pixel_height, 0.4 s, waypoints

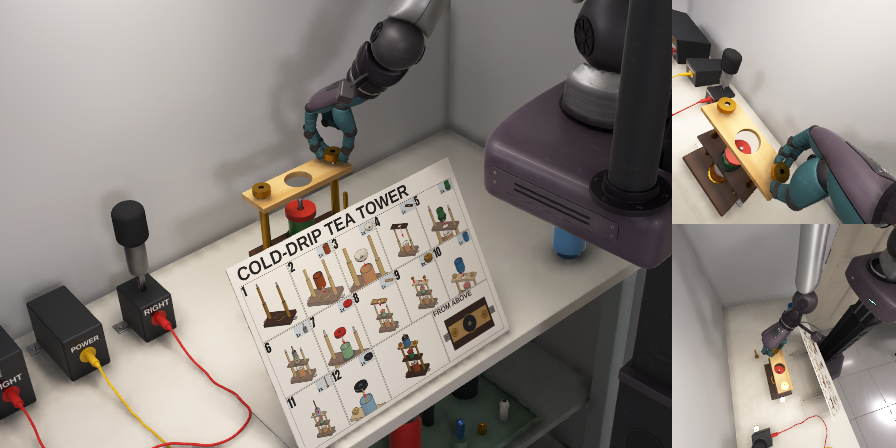R -48 900 1427, 0 100 0, -85 0 52, 22, tips 15 26 124, 24 62 126, 7 64 125, -10 40 66, -21 39 59. Base. Camera 1170, -3 59 81, 100 5 0

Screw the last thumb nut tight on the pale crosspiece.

R331151270501564500482t502523494i499492497m499491496r500500495l501501495 B500500500
